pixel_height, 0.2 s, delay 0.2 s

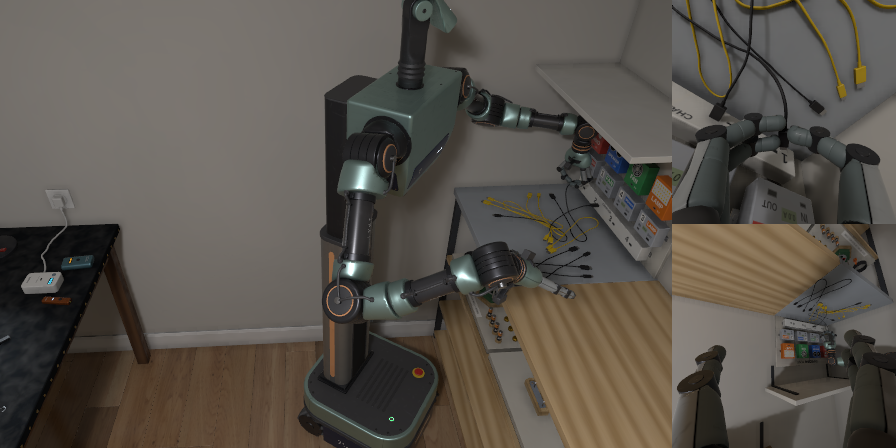R 450 785 849, 65 58 50, -61 0 79, 126, tips 0 -75 146, 12 74 147, -12 74 147. L 838 999 1559, 10 99 8, -63 0 77, 4, tips 0 12 130, 12 -6 131, -12 -11 131. Base. Camera 1096, 0 60 80, 100 0 0

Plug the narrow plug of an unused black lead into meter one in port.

R538274312t500500500i500500500m500500500 L582183117500567500496t500480485i500517488m500518489 B500500500
